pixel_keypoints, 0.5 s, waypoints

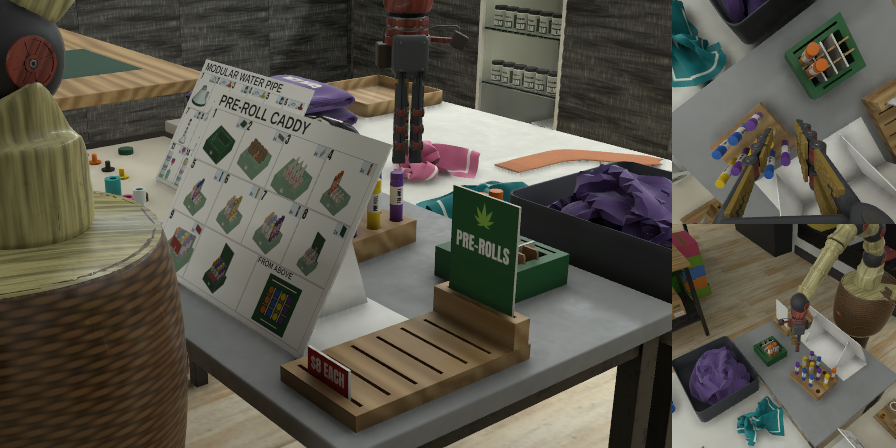R 108 -123 1520, 0 94 33, 10 33 -94, 34. Base. Camera 598, 0 -94 -35

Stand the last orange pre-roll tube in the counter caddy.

R457264558457364557459378556 B500500500
